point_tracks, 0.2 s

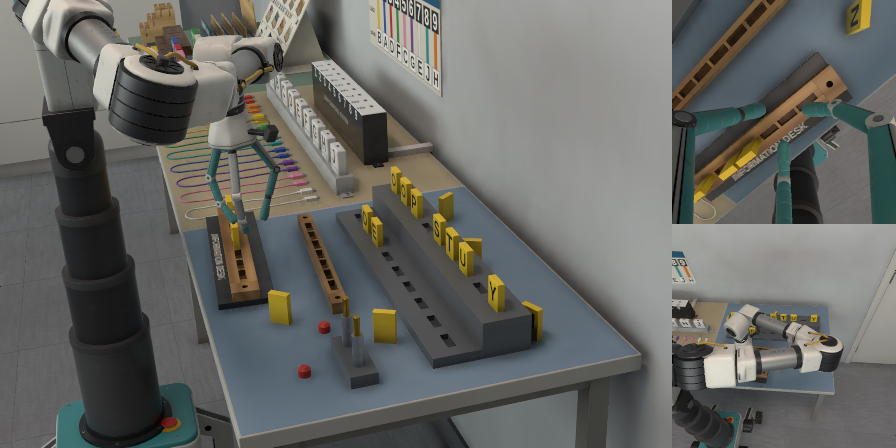R -156 -7 1689, 12 89 44, -86 31 -40, 47, tips 0 -30 200, 26 15 199, -26 15 199. Base. Camera 813, -6 -91 -42
0: (235.4, 155.8, 1.636)
1: (263.4, 213.0, 1.702)
2: (229.2, 224.6, 1.675)
3: (0.000, -0.030, 0.200)
4: (0.026, 0.015, 0.199)
5: (-0.026, 0.015, 0.199)
base: (0.000, 0.000, 0.000)

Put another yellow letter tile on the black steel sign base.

0: (250.5, 174.4, 1.578)
1: (273.5, 232.0, 1.651)
2: (244.7, 246.9, 1.609)
3: (0.000, -0.030, 0.199)
